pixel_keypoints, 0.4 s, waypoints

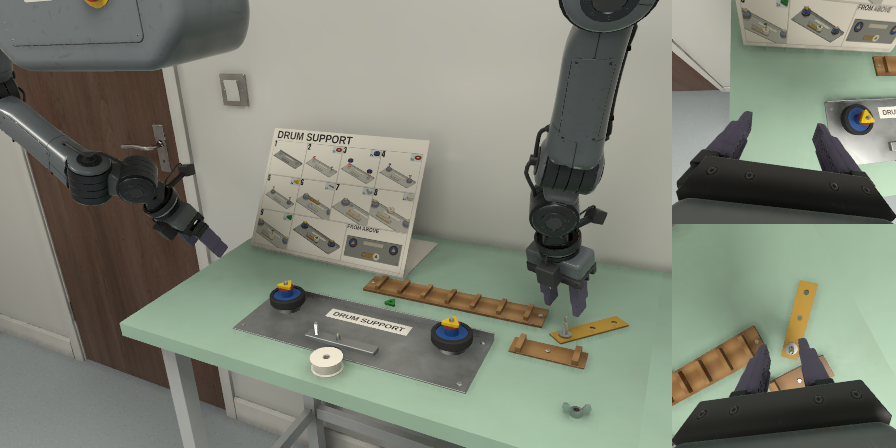R 390 131 1005, 30 75 58, 66 28 -70, 41. L -268 40 1210, 44 57 69, 73 21 -65, 85. Base. Camera 608, -8 -92 -39

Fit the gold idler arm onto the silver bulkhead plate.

R732544517738606510762633500 L333476500 B500500500
